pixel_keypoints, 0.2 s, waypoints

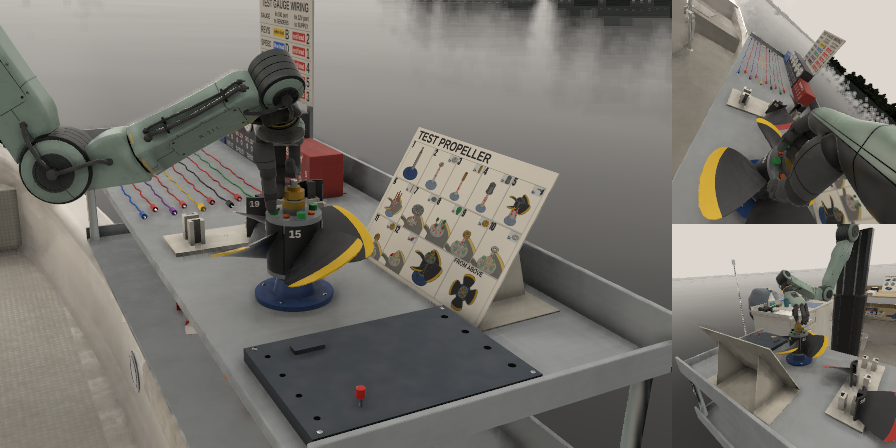R -112 -50 1285, -1 92 39, -2 -39 92, 45, tips 19 24 149, 30 89 150, 8 87 150, -13 49 79. Base. Camera 1466, 1 -94 -33

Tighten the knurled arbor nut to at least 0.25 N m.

R445354515446462513447441516t500499500i500500500m500502500r500499500 B500500500
